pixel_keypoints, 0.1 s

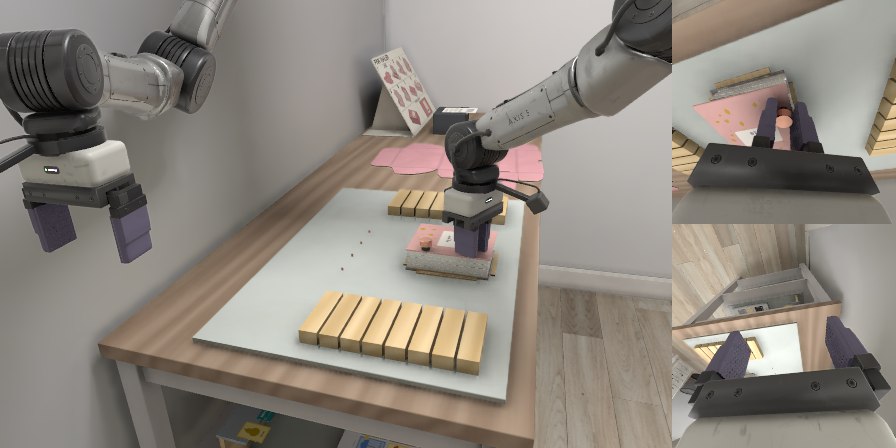R -256 17 543, 6 91 40, -94 -9 34, 94. L 225 35 852, 6 92 39, -74 30 -60, 20. Base. Camera 1224, -6 -91 -40

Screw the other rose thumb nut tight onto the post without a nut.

R230356502 L636429505622538500642522510 B500500500
